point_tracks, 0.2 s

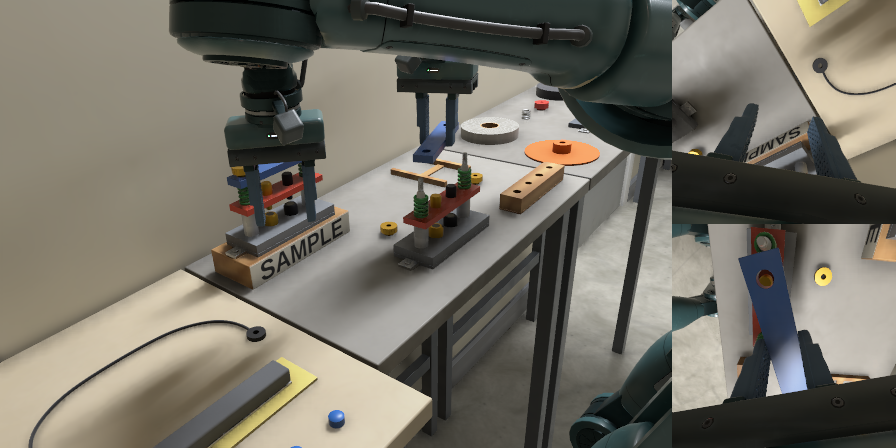R 156 -135 892, 8 89 45, -91 -12 39, 29. L -62 -14 715, 7 89 45, -100 9 -2, 51. Base. Camera 456, -7 -89 -45
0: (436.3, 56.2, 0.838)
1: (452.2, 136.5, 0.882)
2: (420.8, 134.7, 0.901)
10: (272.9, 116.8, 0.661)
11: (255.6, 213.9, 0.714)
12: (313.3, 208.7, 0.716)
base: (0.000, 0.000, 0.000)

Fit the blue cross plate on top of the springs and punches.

0: (442.4, 54.3, 0.807)
1: (448.1, 137.7, 0.855)
2: (436.0, 135.8, 0.867)
10: (273.2, 116.6, 0.661)
11: (255.8, 213.8, 0.714)
12: (313.5, 208.5, 0.716)
